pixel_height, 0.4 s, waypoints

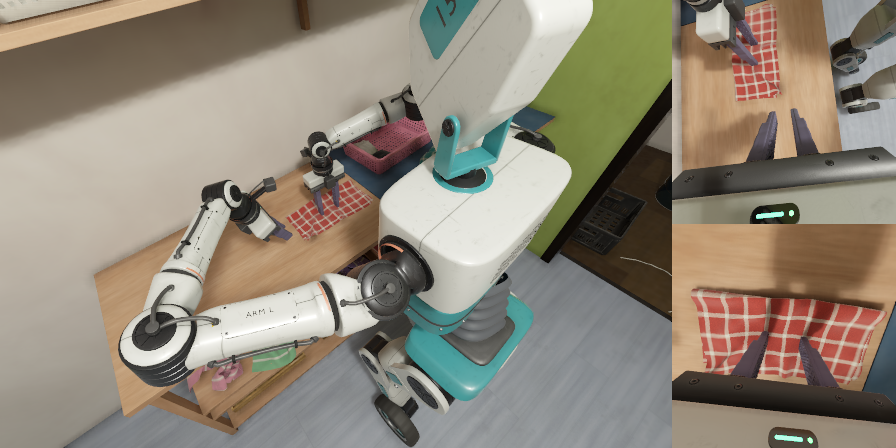R -94 759 749, 0 100 0, 83 0 55, 53. L -204 632 539, 25 89 37, 63 14 -77, 24. Base. Camera 773, -7 75 66, 100 9 0

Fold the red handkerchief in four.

R328204024500500500481 L283231141 B500500500
